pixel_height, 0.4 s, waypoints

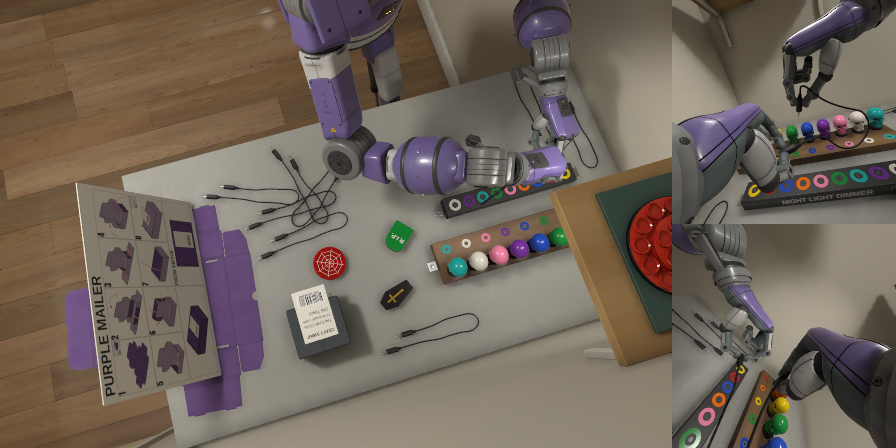R 446 987 342, 41 91 -9, 86 -36 35, 0, tips 15 38 124, 16 58 125, 7 45 63, -10 43 56. L 471 1051 410, -14 85 -50, -48 38 79, 0, tips 18 -36 106, 19 -56 108, 7 -45 63, -10 -43 56. Base. Camera 1181, 1 97 23, 100 -1 0

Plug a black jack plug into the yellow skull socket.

R542175194500500500500t502516494i503483493m500500500r500500500 L538155130500500500500t500492496i501510494m500500500r500500499 B521525519
